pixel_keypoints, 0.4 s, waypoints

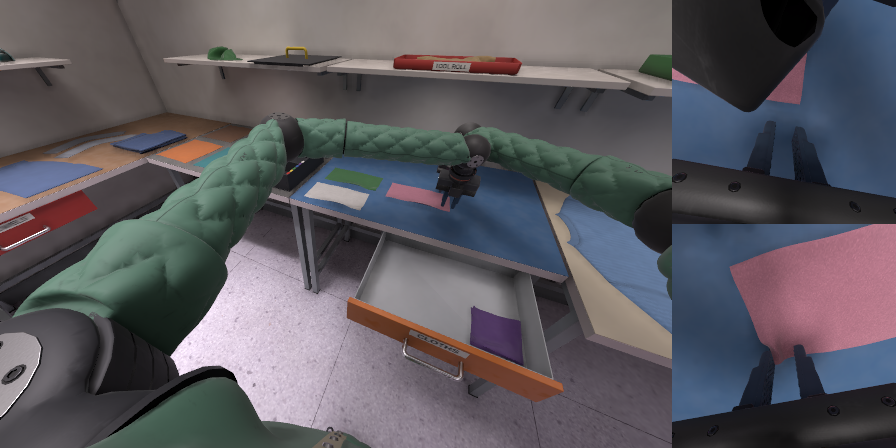R 430 -133 879, -2 74 67, -91 -30 30, 24. L 384 -70 765, 11 59 80, 90 27 -33, 21. Base. Camera 1268, -1 -75 -66

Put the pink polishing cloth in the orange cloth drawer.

R617412513 L622428500 B500500500
